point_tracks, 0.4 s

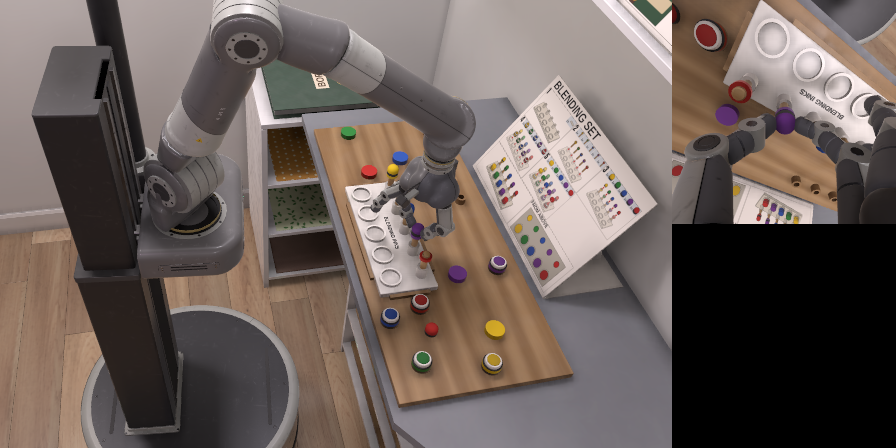R 173 4 1359, -9 66 75, -67 -59 44, 18, tips 0 -20 174, 30 97 175, 0 21 176, -30 108 170. Base. Camera 1098, 7 -68 -73
0: (430.1, 184.1, 1.269)
1: (425.5, 230.4, 1.351)
2: (412.1, 219.4, 1.367)
3: (0.000, -0.020, 0.174)
4: (0.030, 0.097, 0.175)
5: (0.000, 0.021, 0.176)
6: (-0.030, 0.108, 0.170)
base: (0.000, 0.000, 0.000)

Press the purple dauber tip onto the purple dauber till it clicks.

0: (428.7, 189.5, 1.280)
1: (421.2, 232.9, 1.365)
2: (413.1, 226.2, 1.375)
3: (0.000, 0.009, 0.159)
4: (0.030, 0.095, 0.176)
5: (0.000, -0.025, 0.151)
6: (-0.030, 0.101, 0.174)
